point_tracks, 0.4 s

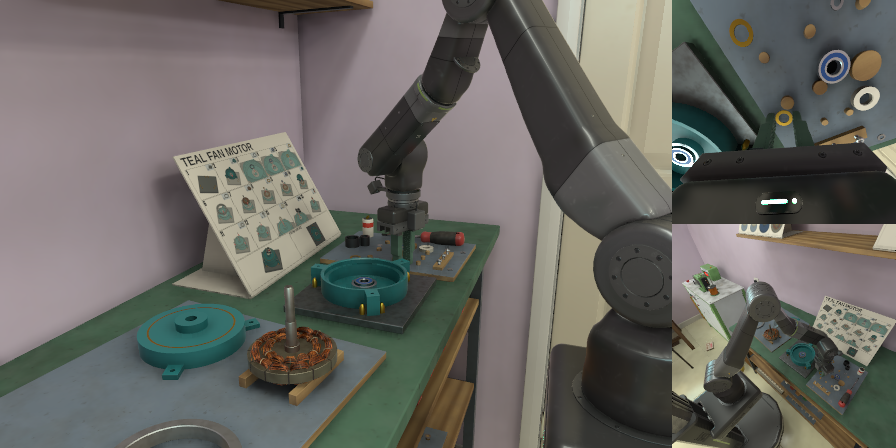R 141 76 1076, 3 96 28, 74 -21 64, 24. Base. Camera 403, -3 -96 -28
0: (402.2, 203.9, 1.042)
1: (394.8, 261.7, 1.062)
2: (408.4, 256.3, 1.090)
base: (0.000, 0.000, 0.000)

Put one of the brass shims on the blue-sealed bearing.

0: (400.1, 185.6, 1.021)
1: (396.6, 243.5, 1.049)
2: (402.8, 241.2, 1.062)
